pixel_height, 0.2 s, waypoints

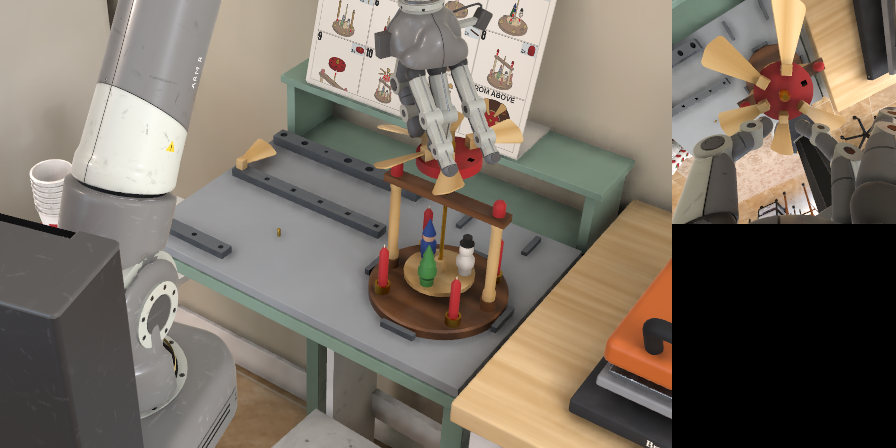R 132 782 1282, 9 99 -9, 41 -12 -91, 29, tips 0 -27 175, 30 121 160, 0 25 178, -30 121 161. Camera 1095, 1 59 81, 100 -2 0

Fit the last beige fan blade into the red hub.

R414117323500498500505t500497500i500504497m500502500r500505495
